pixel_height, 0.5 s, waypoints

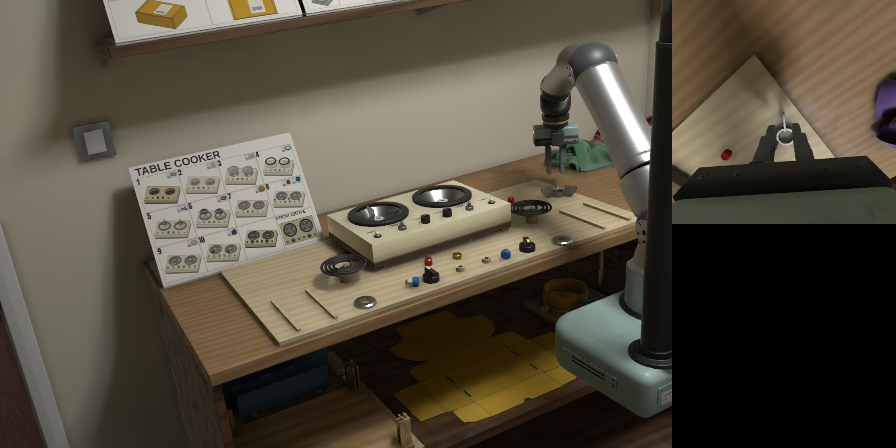R 530 614 1818, 0 100 1, 99 0 -14, 22. Base. Camera 690, -4 36 93, 99 11 0

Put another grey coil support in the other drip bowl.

R555179044500500500500 B500500500
